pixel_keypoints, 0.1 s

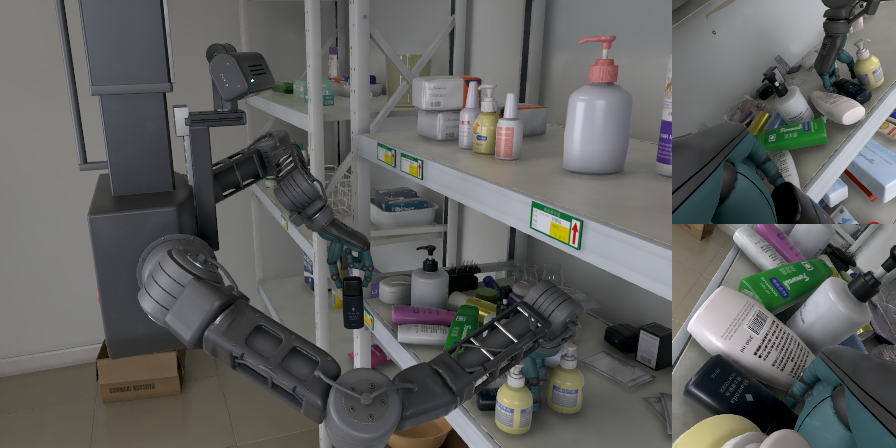R 349 313 1065, 10 98 14, 4 -15 99, 33, tips 15 13 124, 15 80 125, 6 44 74, -10 40 66. L 35 121 1233, 5 96 27, -100 5 3, 23, tips 15 -20 124, 15 -72 126, 6 -45 66, -10 -42 59. Base. Camera 637, -2 -96 -29

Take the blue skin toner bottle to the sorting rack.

R687665501695771498686749503t500500500i500501500m500500500r500500500 L513502500508585500522584500t501493499i501506499m500500499r500500500
